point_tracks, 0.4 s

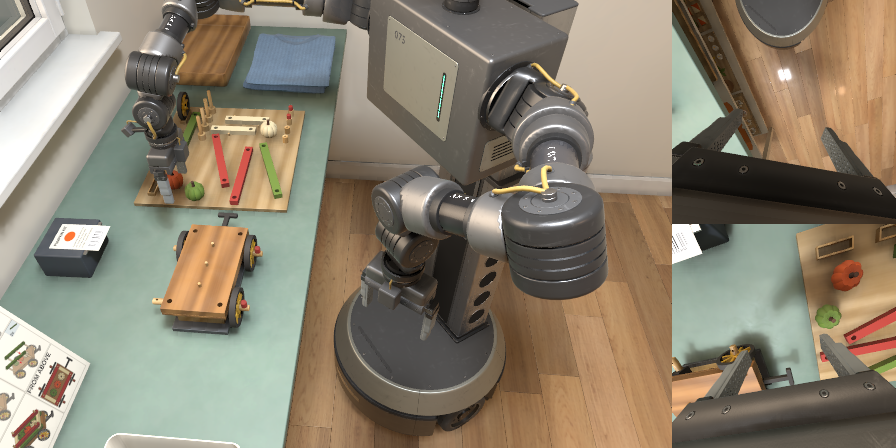R -374 -95 1287, 0 70 71, 9 -71 70, 96. L 107 162 983, 0 69 72, 81 42 -41, 110. Base. Camera 1761, 0 -69 -72
0: (163.0, 140.4, 1.202)
1: (167.0, 198.9, 1.247)
2: (181.5, 166.2, 1.328)
10: (400.7, 271.7, 0.897)
11: (427.0, 332.6, 0.957)
12: (364.6, 296.7, 1.010)
base: (0.000, 0.000, 0.000)

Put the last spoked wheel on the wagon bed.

0: (161.9, 104.9, 1.274)
1: (166.5, 161.4, 1.320)
2: (179.7, 132.2, 1.400)
10: (400.8, 272.0, 0.896)
11: (427.2, 332.9, 0.956)
12: (364.7, 297.0, 1.009)
